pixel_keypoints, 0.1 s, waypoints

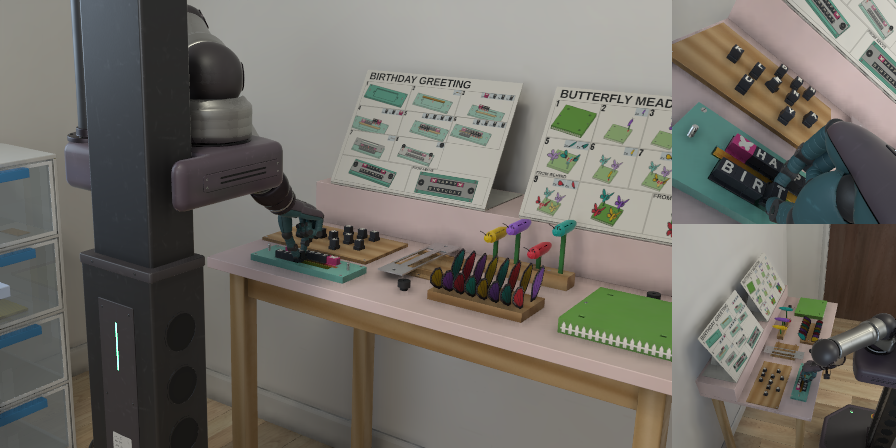R -76 54 1846, 7 92 38, 61 -34 72, 2, tips 15 35 124, 16 59 125, 7 45 63, -10 42 56, -22 41 51. Base. Camera 589, 2 -96 -27

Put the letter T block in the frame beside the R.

R459461502460544501464541499t502512496i502489496m500500501r500500500l500500500 B500500500
